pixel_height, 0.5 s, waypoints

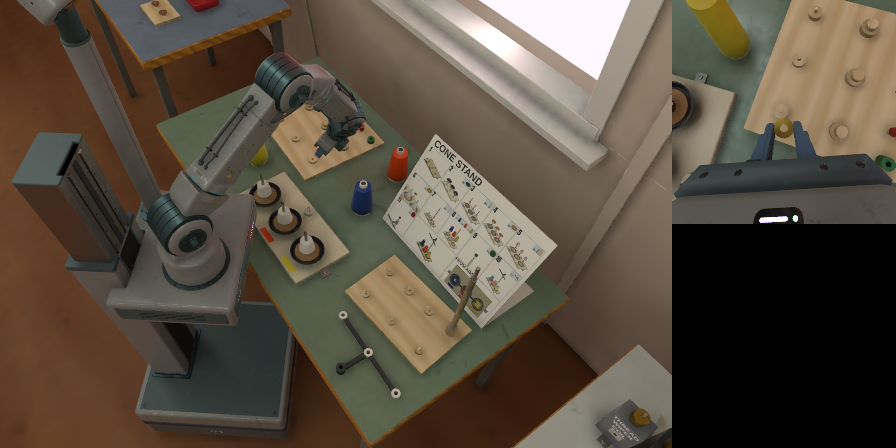R -44 1158 1093, -36 90 26, 57 -1 82, 26. Base. Camera 1236, 0 82 58, 100 0 0

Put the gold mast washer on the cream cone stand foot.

R313188080499443499493 B500500500
